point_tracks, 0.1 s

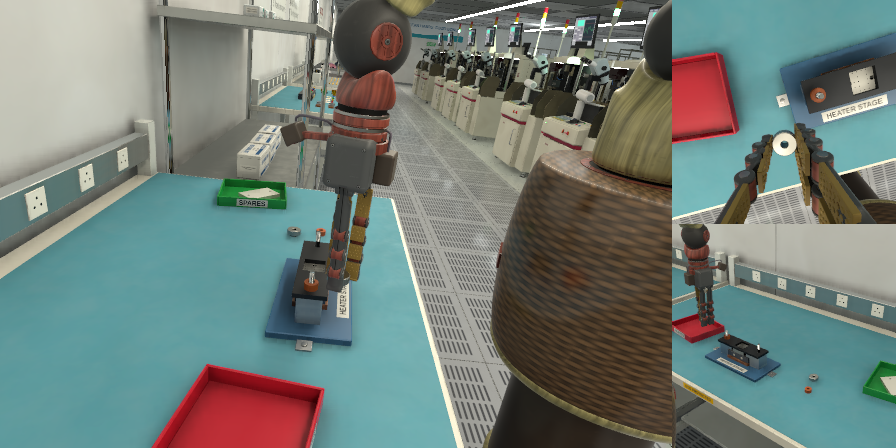R 5 59 566, -12 91 39, 27 -35 90, 26. Camera 1257, 11 -92 -38
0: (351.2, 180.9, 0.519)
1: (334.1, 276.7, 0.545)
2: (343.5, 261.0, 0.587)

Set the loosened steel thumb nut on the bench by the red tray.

0: (361.3, 216.0, 0.507)
1: (341.8, 310.9, 0.535)
2: (353.5, 296.1, 0.570)
